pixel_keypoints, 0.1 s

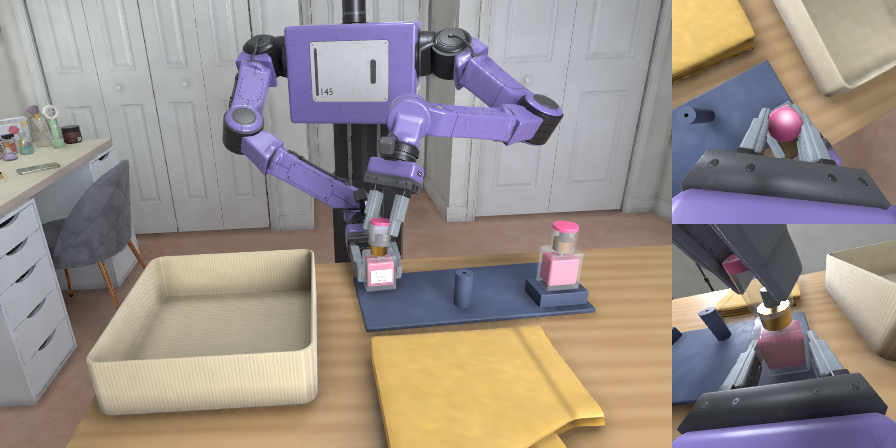R 81 89 943, 12 60 -79, -99 8 -9, 62. L 83 5 911, -25 97 -3, -82 -19 54, 40. Camera 491, -4 -92 -39

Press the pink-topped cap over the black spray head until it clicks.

R531511500560567500523572501 L558410498531501498554509503
